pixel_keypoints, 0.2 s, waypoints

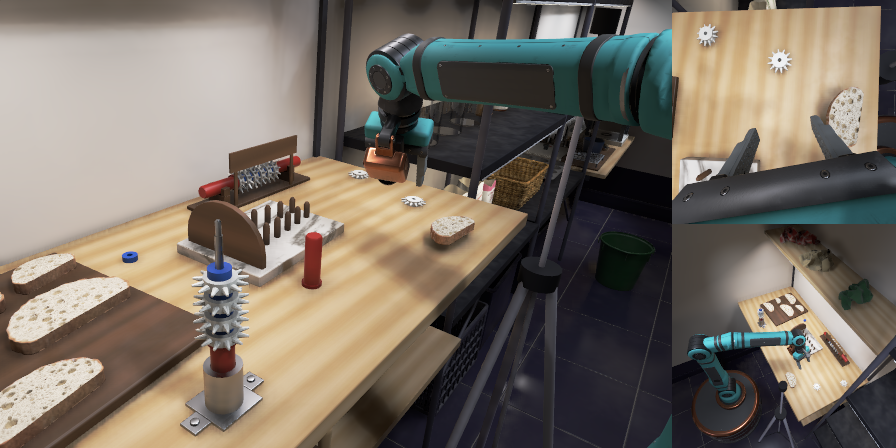R 117 -92 976, 8 68 73, 94 20 -28, 72. Base. Camera 430, 6 -91 -42

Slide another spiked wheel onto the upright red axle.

R576362610554424602596436603 B501500500
